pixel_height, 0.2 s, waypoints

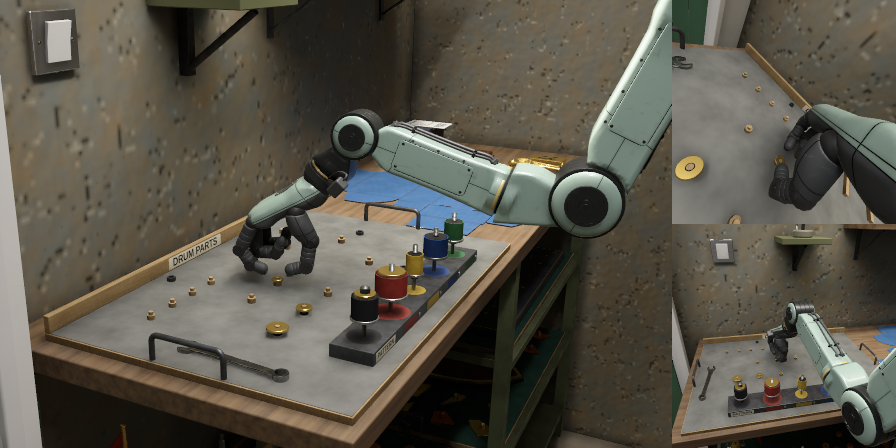R -87 487 1221, 0 100 0, -98 0 20, 14, tips 22 33 129, 24 79 130, 8 52 89, -13 49 79. Base. Camera 514, 0 31 95, 100 -1 0

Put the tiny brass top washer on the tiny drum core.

R276280017500500500501t500500500i500500500m500500500r500501500 B500500500
